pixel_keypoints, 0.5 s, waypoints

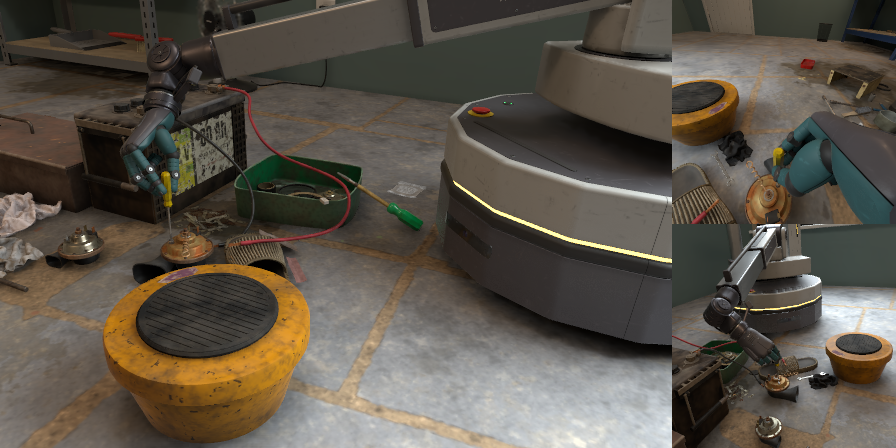R -286 -62 915, 39 92 8, -72 36 -60, 7, tips 14 36 122, 24 58 122, 6 58 123, -8 29 64, -17 31 57. Camera 517, 3 -89 -45

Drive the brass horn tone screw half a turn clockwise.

R300346501334443499324448503t506519492i498490497m499492496r500499499l501500501
